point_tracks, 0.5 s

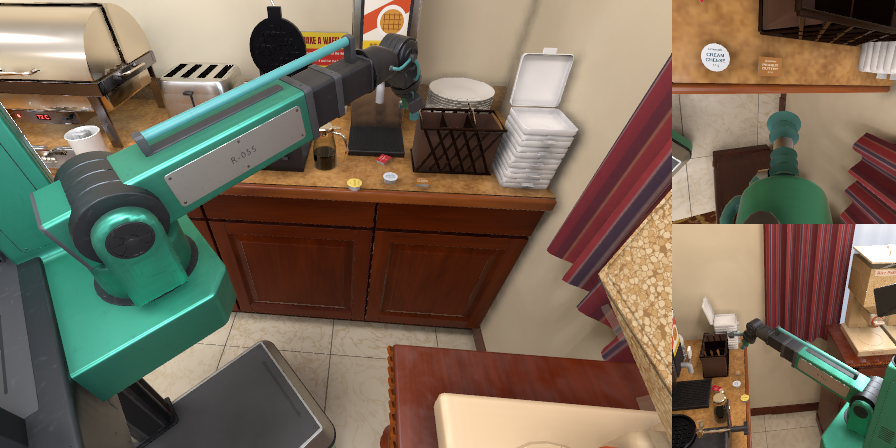R 202 -275 839, 38 42 83, 87 -47 -16, 40. Camera 1474, 0 -73 -68
0: (403.9, 79.7, 0.740)
1: (403.0, 122.1, 0.844)
2: (424.1, 109.8, 0.834)

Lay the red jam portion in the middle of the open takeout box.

0: (396.1, 86.7, 0.868)
1: (386.4, 128.5, 0.957)
2: (404.7, 121.9, 0.965)
